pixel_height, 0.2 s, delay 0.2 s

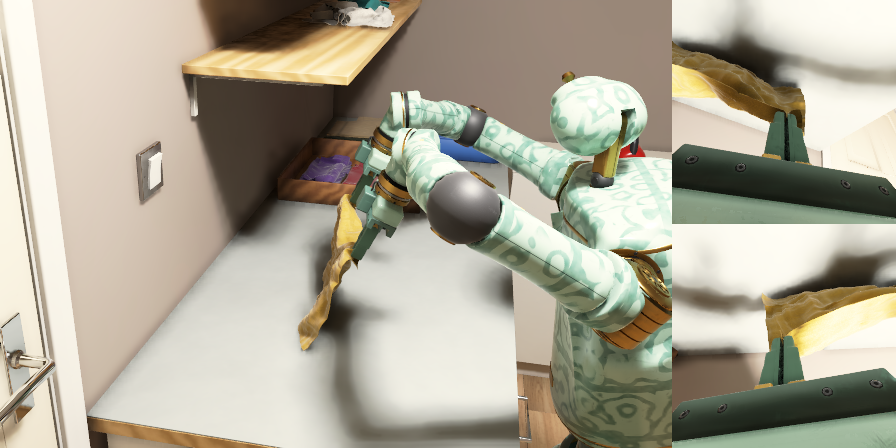R 58 539 1408, -42 90 8, -3 7 -100, 2. L 56 543 1156, -41 91 9, -4 8 -100, 2. Base. Camera 740, 1 39 92, 100 -3 0

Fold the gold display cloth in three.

R351182248507487502501 L372235245506489502501
